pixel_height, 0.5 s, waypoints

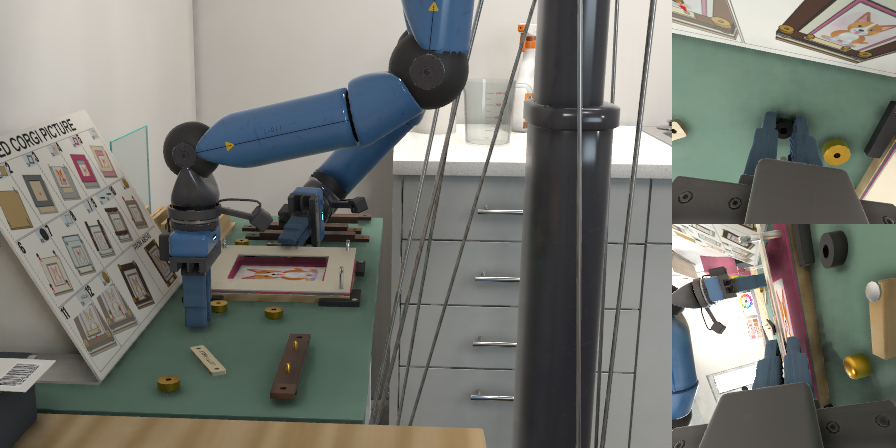R -77 379 1457, -27 23 -93, 4 97 23, 7. L -185 405 1170, 0 100 0, 7 0 100, 16. Base. Camera 418, 0 23 97, 100 0 0

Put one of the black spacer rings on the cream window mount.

R289239039508500498501 L198307022500500500493 B500500500
